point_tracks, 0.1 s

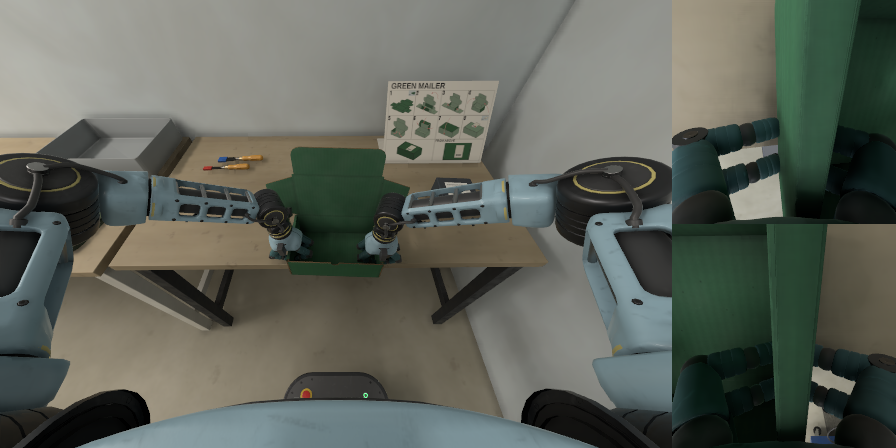R 117 106 672, -2 59 81, 100 4 0, 4, tips 19 -6 108, 19 14 107, -19 14 107, -19 -6 108. L -122 96 673, 12 59 80, 99 -4 -12, 3, tips 19 11 107, 19 -9 106, -19 -9 106, -19 11 106. Base. Head 0 52. Camera 602, 0 -61 -79
0: (381.7, 236.6, 0.575)
1: (370.2, 258.2, 0.672)
2: (378.2, 258.5, 0.672)
3: (0.019, -0.006, 0.108)
4: (0.019, 0.014, 0.107)
5: (-0.019, 0.014, 0.107)
6: (-0.019, -0.006, 0.108)
10: (282.1, 232.7, 0.578)
11: (298.2, 254.8, 0.672)
12: (290.6, 255.0, 0.675)
13: (0.019, 0.011, 0.107)
14: (0.019, -0.009, 0.106)
15: (-0.019, -0.009, 0.106)
16: (-0.019, 0.011, 0.106)
base: (0.000, 0.000, 0.000)
head: (-0.002, 0.907)

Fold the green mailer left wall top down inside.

0: (381.6, 236.7, 0.576)
1: (370.9, 258.3, 0.673)
2: (377.5, 258.5, 0.672)
3: (0.019, -0.002, 0.105)
4: (0.019, 0.005, 0.101)
5: (-0.019, 0.006, 0.101)
6: (-0.019, 0.003, 0.100)
10: (285.2, 232.8, 0.576)
11: (297.0, 255.1, 0.672)
12: (290.3, 255.1, 0.673)
13: (0.019, 0.006, 0.103)
14: (0.019, -0.003, 0.102)
15: (-0.019, -0.004, 0.103)
16: (-0.019, 0.004, 0.100)
